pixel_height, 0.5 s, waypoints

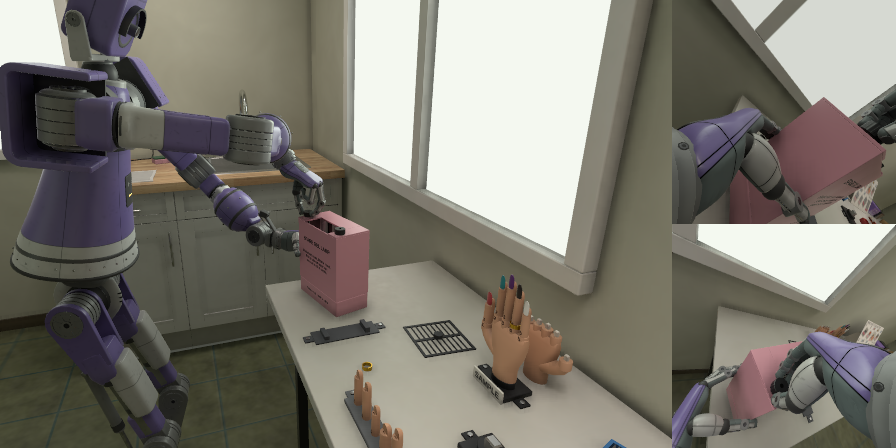R -73 368 1165, 0 100 0, 95 0 -32, 19, tips 15 27 125, 23 61 125, 6 60 125, -10 43 56. L -52 493 1191, 47 9 -88, -88 0 -47, 96, tips 15 15 122, 21 -104 125, 4 -98 126, -13 -98 123. Base. Camera 607, 0 33 94, 100 0 0

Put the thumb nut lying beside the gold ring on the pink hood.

R308209239500446500513t500495500i500508500m500509500r500500503 L317249113500500500490t500478504i499514503m500508500r500502500 B500500500
